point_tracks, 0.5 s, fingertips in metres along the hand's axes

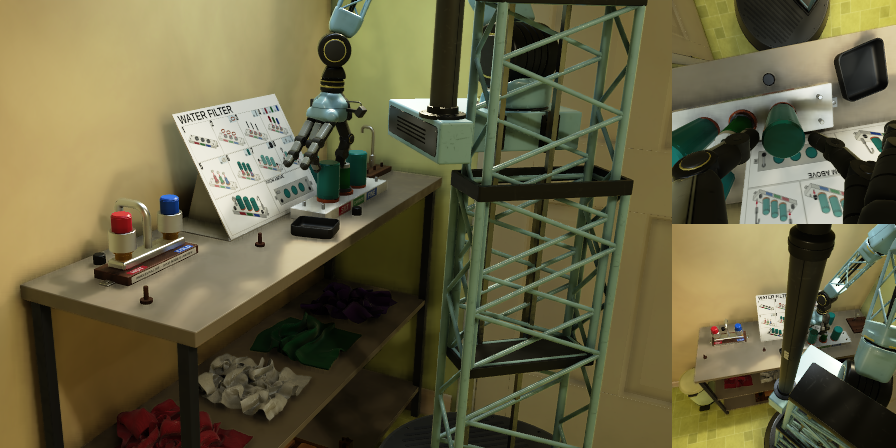R -19 -159 1877, -5 96 28, -64 19 -75, 66, tips 0 -45 176, 30 125 157, 0 43 178, -30 119 162. Camera 1400, 3 -95 -30
0: (329.9, 113.1, 1.843)
1: (338.3, 158.3, 1.909)
2: (316.6, 162.5, 1.845)
3 thumb: (0.000, -0.045, 0.176)
4 index: (0.030, 0.125, 0.157)
5 middle: (0.000, 0.043, 0.178)
6 ring: (-0.030, 0.119, 0.162)

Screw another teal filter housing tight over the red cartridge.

0: (329.7, 113.2, 1.842)
1: (337.5, 158.7, 1.904)
2: (317.6, 162.4, 1.848)
3 thumb: (0.000, -0.040, 0.176)
5 middle: (0.000, 0.038, 0.178)
6 ring: (-0.030, 0.124, 0.156)
